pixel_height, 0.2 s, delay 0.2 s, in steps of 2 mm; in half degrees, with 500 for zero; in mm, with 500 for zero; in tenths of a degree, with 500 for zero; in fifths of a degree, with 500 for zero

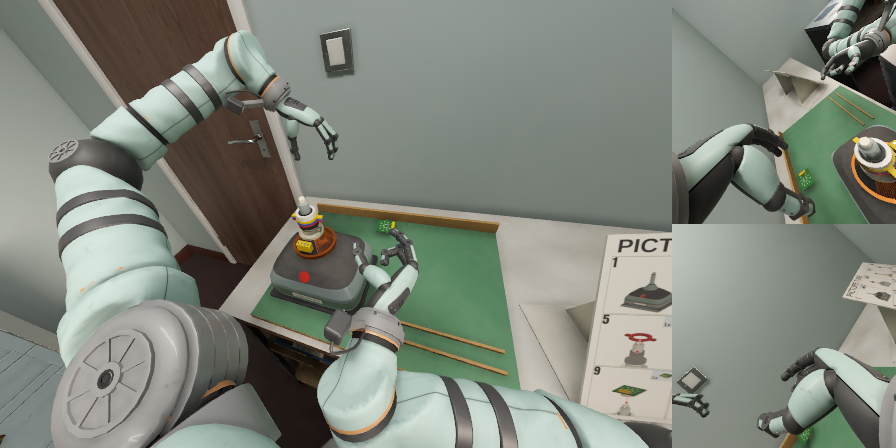R 24 258 247, -28 -12 95, 96 0 28, 32, tips 13 9 104, 13 70 105, 5 37 63. L -80 196 461, 0 100 -1, -98 0 18, 65, tips 12 -1 105, 20 -78 105, 6 -78 105. Base. Head 44 32. Camera 1292, -10 65 75, 99 16 0

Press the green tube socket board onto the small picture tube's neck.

R373239517500500500501t500500500i500500500m500500500 L311154548500500500501t500500500i500500500 B460557447 E500500
